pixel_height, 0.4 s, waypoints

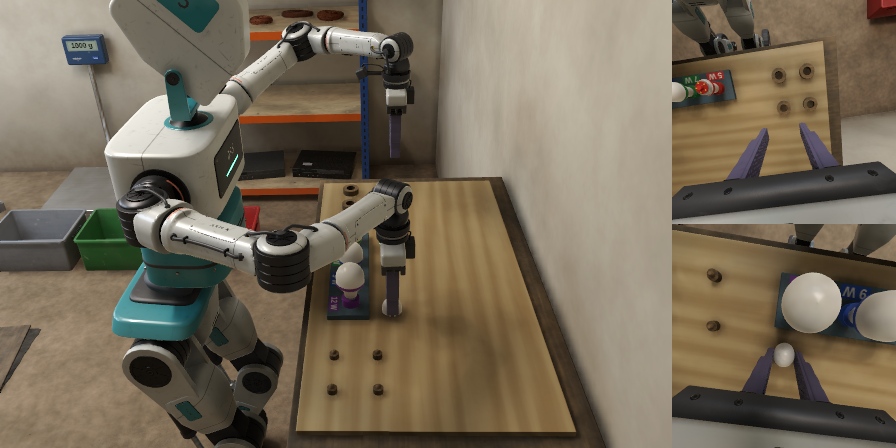R 84 860 1049, 0 100 0, 4 0 100, 37. L 121 706 1485, -1 100 1, 4 -1 100, 57. Base. Camera 900, -2 53 85, 100 4 0

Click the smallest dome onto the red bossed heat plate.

R388276096500500500492 L394146194 B500500500
